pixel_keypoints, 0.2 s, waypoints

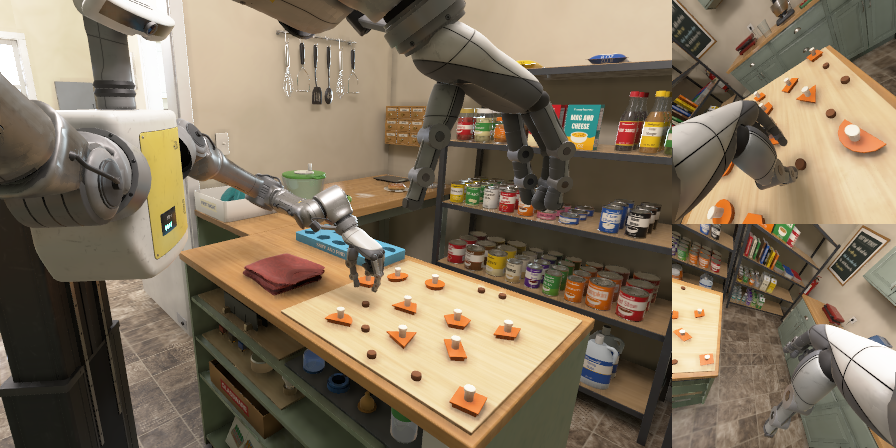R 131 -29 379, -1 96 29, 99 -2 10, 104, tips 9 -10 133, 25 112 135, 7 113 135, -11 113 131. L 77 156 1036, 3 97 26, -83 -12 54, 22, tips 14 -24 134, 17 -77 136, 7 -47 80, -11 -43 71. Base. Camera 515, 0 -96 -28

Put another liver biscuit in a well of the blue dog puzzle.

R651251500573455500697452500 L528534507523598505534601509t501494500i499506500m500500500r500500500 B500500500
